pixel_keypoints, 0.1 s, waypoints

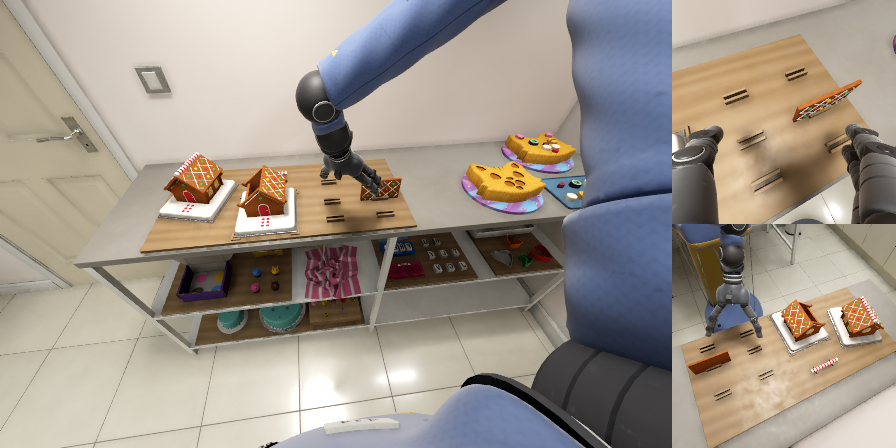R 45 -139 805, 20 23 95, 93 25 -26, 152, tips 0 -92 177, 15 91 178, -15 90 178. Base. Camera 614, 0 -70 -71

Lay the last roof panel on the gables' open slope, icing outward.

R522417504500432497549441519t500500500i500500500m500500500 B500500500
